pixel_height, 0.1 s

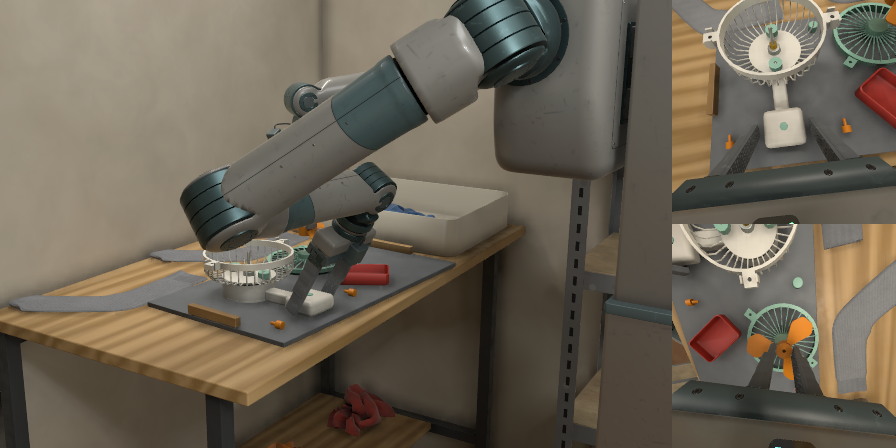R -65 464 1827, 1 100 0, -62 1 79, 29. L -45 536 1531, -40 87 30, 60 0 80, 91. Base. Camera 569, 0 25 97, 100 0 0

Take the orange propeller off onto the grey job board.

R305232079500524501472 L310299032500500500500 B500500500
